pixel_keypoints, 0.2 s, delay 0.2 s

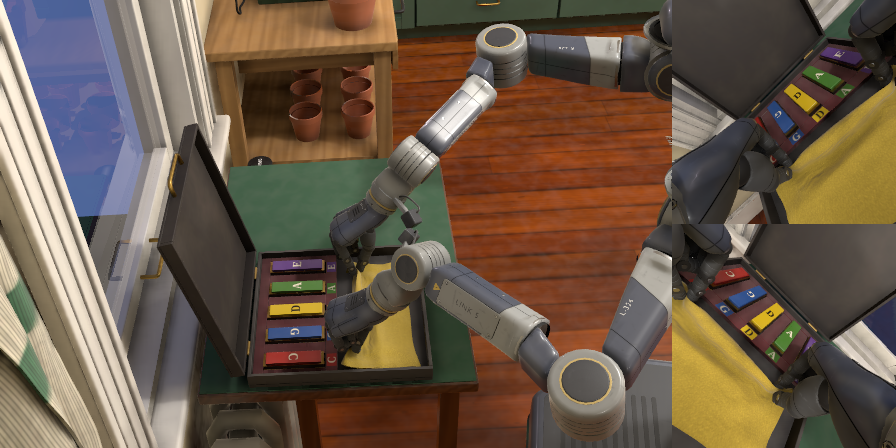R 34 78 1527, 6 75 66, -98 16 -9, 0, tips 15 39 125, 20 52 126, 6 45 63, -10 43 56, -22 42 50. L 28 198 1385, 6 75 66, 98 6 -17, 0, tips 11 -41 125, 17 -54 126, 6 -45 63, -10 -43 56, -22 -42 51. Base. Camera 1092, -6 -75 -66

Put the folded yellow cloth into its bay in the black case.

R514488500524560500510564500t500490500i496512500m500499510r500498508l501498507 L511602499522677499508676499t504512500i498489499m500503509r500502507l501502508 B500500500
